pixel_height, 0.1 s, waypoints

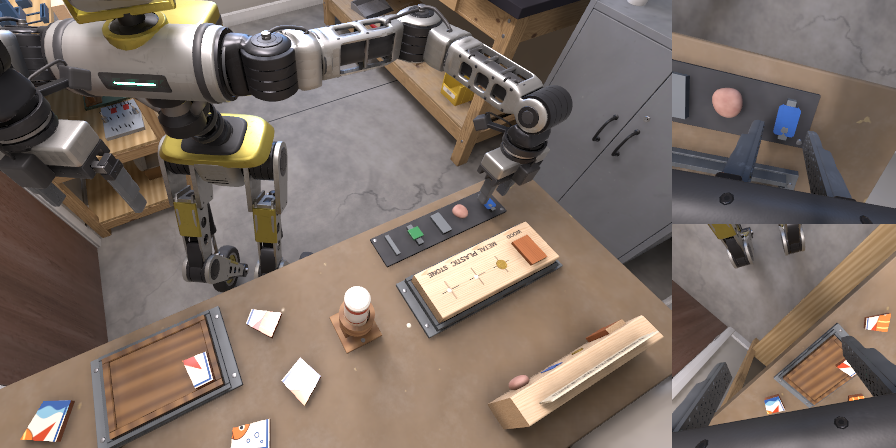R -337 370 286, 0 100 0, 100 0 -10, 110. L 319 563 441, 0 100 0, 90 0 44, 40. Base. Camera 613, -1 84 55, 100 1 0

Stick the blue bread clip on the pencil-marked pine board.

R093198243 L492192047500500501500 B500500500
